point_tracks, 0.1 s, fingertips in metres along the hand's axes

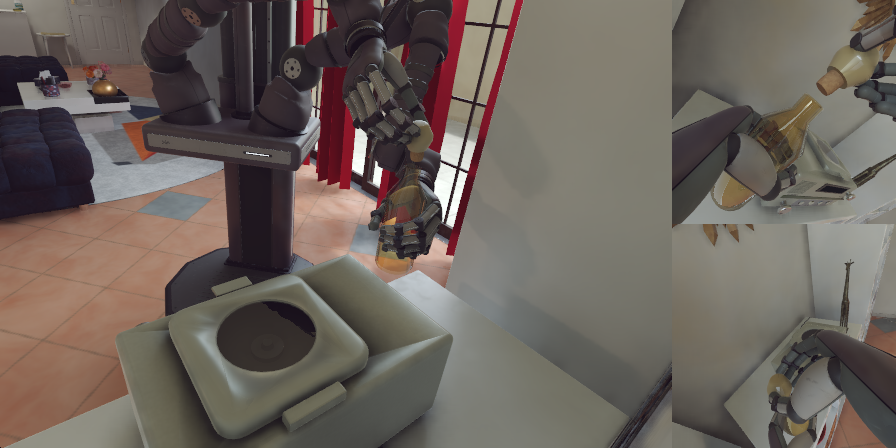R 114 -139 549, 60 80 1, -54 42 -73, 27, tips 15 26 139, 20 67 140, 4 69 141, -12 62 136, -27 65 121. L 68 7 598, -76 42 -49, -64 -39 66, 8, tips 15 -31 136, 21 -55 137, 4 -53 137, -12 -57 136, -28 -73 121. Camera 447, 8 -87 -48
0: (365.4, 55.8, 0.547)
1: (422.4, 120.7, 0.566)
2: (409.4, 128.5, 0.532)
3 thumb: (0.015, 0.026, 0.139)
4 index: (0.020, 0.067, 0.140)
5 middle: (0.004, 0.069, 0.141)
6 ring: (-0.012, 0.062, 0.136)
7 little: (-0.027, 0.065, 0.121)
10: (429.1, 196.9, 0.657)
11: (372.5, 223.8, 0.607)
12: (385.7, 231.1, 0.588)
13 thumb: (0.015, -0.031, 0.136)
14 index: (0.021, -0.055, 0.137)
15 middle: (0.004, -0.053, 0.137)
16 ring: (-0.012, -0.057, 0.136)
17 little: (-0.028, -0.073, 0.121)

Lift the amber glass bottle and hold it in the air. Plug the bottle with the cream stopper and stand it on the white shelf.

0: (364.8, 57.0, 0.548)
1: (420.1, 122.6, 0.561)
2: (411.2, 127.9, 0.538)
3 thumb: (0.018, 0.057, 0.128)
4 index: (0.019, 0.046, 0.133)
5 middle: (0.004, 0.056, 0.136)
10: (429.1, 196.9, 0.657)
11: (373.7, 224.2, 0.605)
12: (382.9, 229.5, 0.592)
13 thumb: (0.018, -0.052, 0.130)
14 index: (0.020, -0.045, 0.134)
17 little: (-0.027, -0.069, 0.121)
